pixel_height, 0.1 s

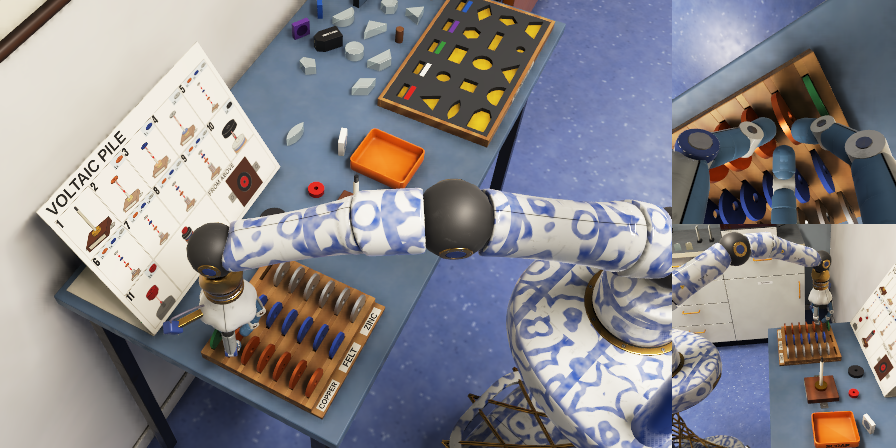R -167 1114 565, 0 100 1, -3 -1 100, 15, tips 0 -16 147, 13 8 146, -13 8 146. Base. Camera 1171, 0 82 57, 100 0 0

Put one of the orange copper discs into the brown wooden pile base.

R235334053500500500497t500503500i498499500m502499500 B500500500
